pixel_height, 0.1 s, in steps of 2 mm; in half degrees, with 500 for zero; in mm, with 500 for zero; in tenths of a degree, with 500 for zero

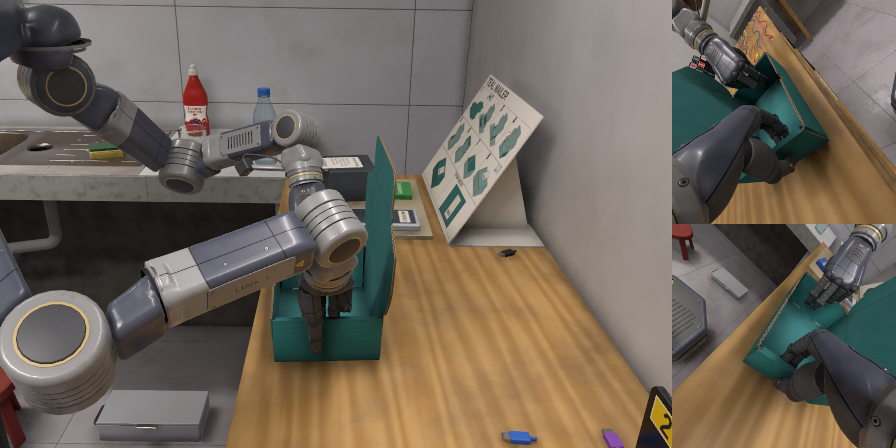R -22 502 737, 2 100 -8, -7 8 99, 4, tips 15 35 124, 22 54 124, 5 54 123, -10 43 53, -22 42 52. L -35 497 951, 18 98 1, -6 0 100, 22, tips 15 -29 123, 23 -67 125, 6 -66 123, -10 -42 59, -22 -41 53. Base. Camera 1335, 1 40 92, 100 -1 0

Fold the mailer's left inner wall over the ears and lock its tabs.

R314344412500501502497t501532485i498488494m500491495r500500502l501500500 L310265419498500499482t502483495i499508498m500505499r500500500l500500500 B500500500
